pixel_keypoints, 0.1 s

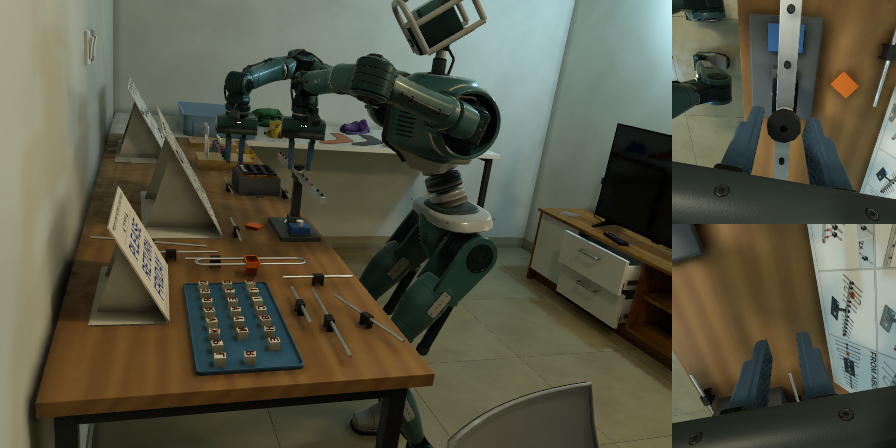R -287 -185 1679, -12 95 30, -95 -2 -31, 23. L -95 -154 1555, -12 94 31, -99 -7 -15, 36. Base. Camera 509, 11 -95 -30

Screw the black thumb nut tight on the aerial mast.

R401338500 L467342500452409500473412500 B500500500
